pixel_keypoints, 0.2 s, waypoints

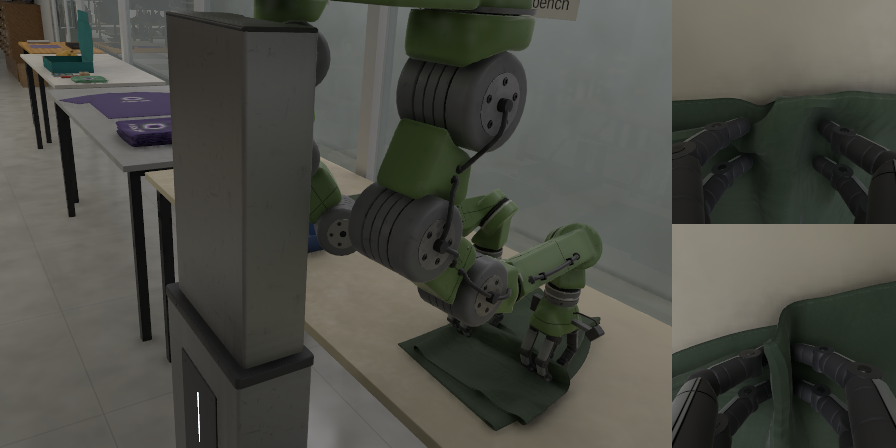R 395 273 1097, -6 93 37, -83 16 -53, 10, tips 18 -12 145, 18 13 144, -18 13 145, -18 -14 145. L 296 210 1235, -6 93 37, 84 -16 53, 59, tips 18 37 147, 18 -38 147, -18 -37 146, -18 35 146. Base. Camera 1459, 6 -92 -38

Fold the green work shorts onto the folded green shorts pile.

R718633501712711502700719500t500499501i500501501m500502501r500499501 L645571500640645488634648513t500468492i500542488m500541489r500459488 B500500500
